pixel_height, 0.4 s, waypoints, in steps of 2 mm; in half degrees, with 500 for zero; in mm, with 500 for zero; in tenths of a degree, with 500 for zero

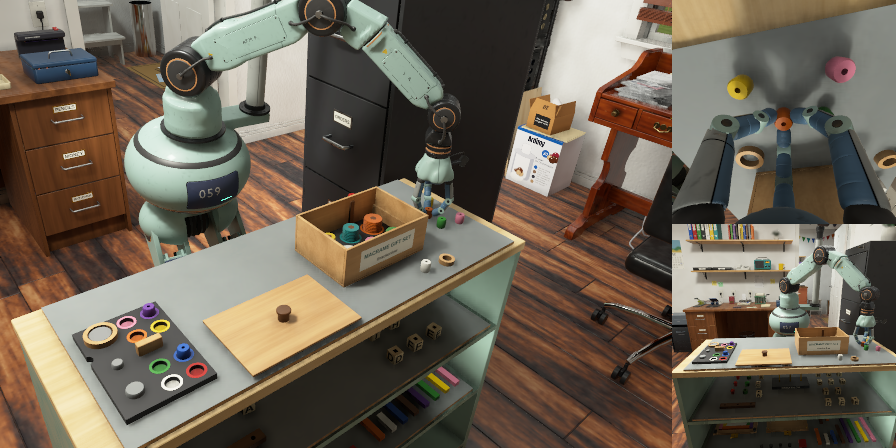R 274 672 1207, 1 100 0, 2 0 -100, 17, tips 0 -18 146, 15 8 146, -14 8 146. Base. Camera 1506, 3 52 85, 100 -6 0

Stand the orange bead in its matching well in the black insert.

R428205421500500500485t500509496i489494495m513493493 B500500500
